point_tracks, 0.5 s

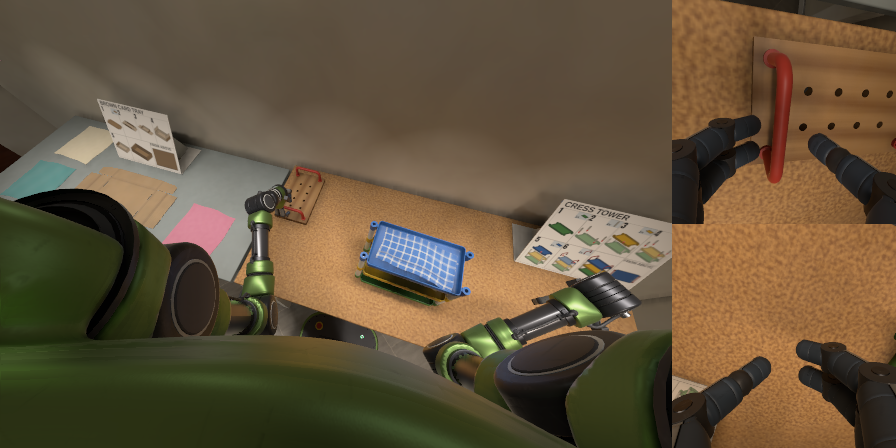R 635 242 677, 0 46 89, -99 14 -7, 20, tips 0 -19 145, 12 18 147, -12 18 147. L -209 -77 967, 8 23 97, 29 -94 20, 37, tips 0 28 145, 12 -26 146, -12 -26 146. Base. Camera 925, 0 -46 -89
0: (584.4, 296.4, 0.570)
1: (551.4, 302.0, 0.678)
2: (539.1, 304.2, 0.676)
3: (0.000, -0.019, 0.145)
4: (0.012, 0.018, 0.147)
5: (-0.012, 0.018, 0.147)
10: (277.3, 195.5, 0.851)
11: (288.7, 199.1, 0.973)
12: (284.3, 211.3, 0.962)
13: (0.000, 0.028, 0.145)
14: (0.012, -0.026, 0.146)
15: (-0.012, -0.026, 0.146)
base: (0.000, 0.000, 0.000)

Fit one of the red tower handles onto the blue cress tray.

0: (584.4, 296.4, 0.570)
1: (551.5, 302.0, 0.678)
2: (539.1, 304.2, 0.676)
10: (278.5, 198.1, 0.868)
11: (289.5, 201.4, 0.990)
12: (285.2, 213.4, 0.979)
